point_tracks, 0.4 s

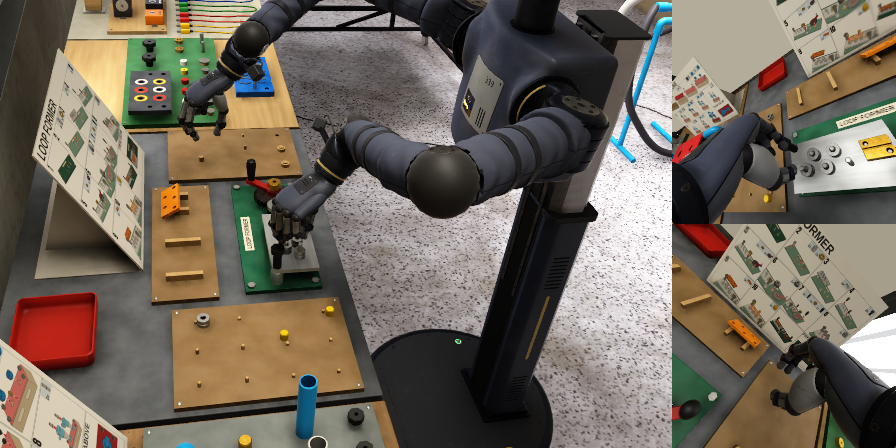R -280 -199 1518, -8 79 60, -93 17 -34, 32, tips 15 24 124, 24 70 125, 7 71 125, -10 40 66, -21 39 60. L -79 21 1280, -8 80 60, 88 -23 42, 14, tips 15 -26 124, 16 -67 125, 6 -42 72, -10 -41 65, -22 -40 58. Base. Camera 890, 8 -79 -60
0: (203.0, 79.8, 1.445)
1: (216.9, 129.3, 1.526)
2: (193.0, 132.3, 1.509)
3: (0.015, 0.024, 0.124)
4: (0.024, 0.070, 0.125)
5: (0.007, 0.071, 0.125)
6: (-0.010, 0.040, 0.066)
7: (-0.021, 0.039, 0.060)
10: (294.4, 179.4, 1.208)
11: (299.7, 232.4, 1.287)
12: (282.9, 236.7, 1.273)
13: (0.015, -0.026, 0.124)
14: (0.016, -0.067, 0.125)
15: (0.006, -0.042, 0.072)
16: (-0.010, -0.041, 0.065)
17: (-0.022, -0.040, 0.058)
base: (0.000, 0.000, 0.000)

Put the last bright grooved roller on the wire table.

0: (202.8, 79.9, 1.445)
1: (216.7, 129.4, 1.526)
2: (192.7, 132.4, 1.508)
4: (0.025, 0.071, 0.125)
5: (0.007, 0.072, 0.126)
7: (-0.021, 0.039, 0.059)
10: (250.4, 192.9, 1.143)
11: (259.1, 246.9, 1.224)
12: (240.9, 253.2, 1.206)
14: (0.015, -0.068, 0.125)
15: (0.006, -0.043, 0.074)
16: (-0.010, -0.041, 0.066)
17: (-0.021, -0.039, 0.060)
